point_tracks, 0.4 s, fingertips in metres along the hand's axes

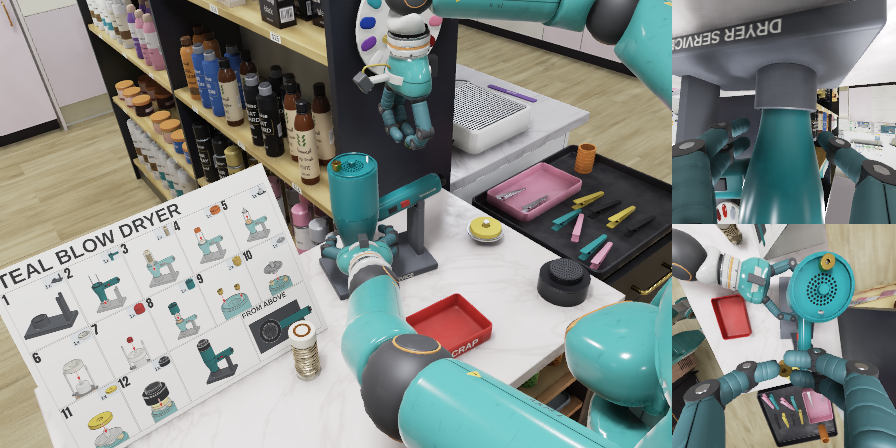R 112 -128 904, 6 79 61, -40 -54 74, 6, tips 0 -13 130, 12 8 130, -12 13 131. L 40 26 1040, -6 -29 96, -99 11 -3, 74, tips 0 46 145, 12 -45 146, -12 -46 147. Base. Camera 735, -8 -79 -60
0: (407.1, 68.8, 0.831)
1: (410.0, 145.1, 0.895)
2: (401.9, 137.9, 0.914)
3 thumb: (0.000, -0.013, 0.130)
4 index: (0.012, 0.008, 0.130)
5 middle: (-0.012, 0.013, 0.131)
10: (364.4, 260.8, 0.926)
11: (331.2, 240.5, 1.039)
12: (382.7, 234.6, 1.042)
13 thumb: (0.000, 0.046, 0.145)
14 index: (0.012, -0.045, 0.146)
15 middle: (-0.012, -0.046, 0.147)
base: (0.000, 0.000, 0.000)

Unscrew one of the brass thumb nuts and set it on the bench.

0: (438.3, 109.6, 0.854)
1: (432.6, 180.8, 0.919)
2: (436.9, 174.6, 0.933)
3 thumb: (0.000, -0.009, 0.128)
4 index: (0.012, 0.007, 0.130)
5 middle: (-0.012, 0.007, 0.128)
10: (364.2, 260.6, 0.926)
11: (330.8, 240.4, 1.039)
12: (382.6, 234.4, 1.042)
